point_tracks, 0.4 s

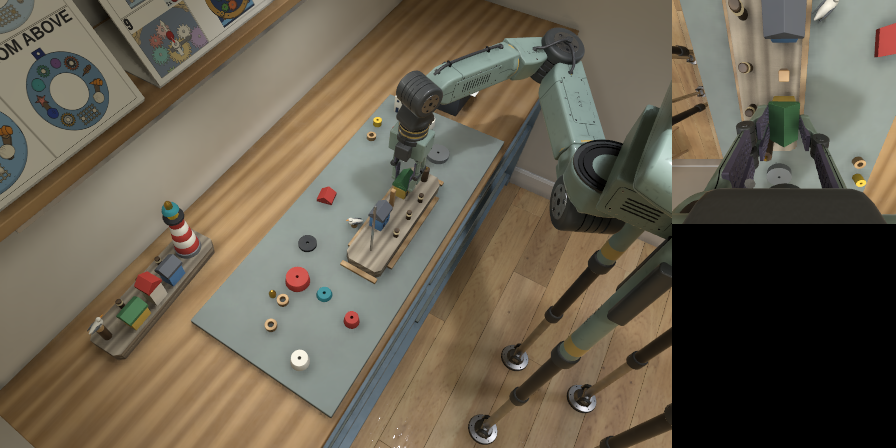R 164 -113 1149, 1 57 82, -83 -45 32, 37. Base. Camera 977, -1 -57 -82
0: (410.5, 139.0, 1.051)
1: (415.0, 180.3, 1.140)
2: (393.8, 170.2, 1.159)
base: (0.000, 0.000, 0.000)

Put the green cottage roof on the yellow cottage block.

0: (410.4, 140.4, 1.054)
1: (412.6, 180.3, 1.146)
2: (396.0, 172.4, 1.160)
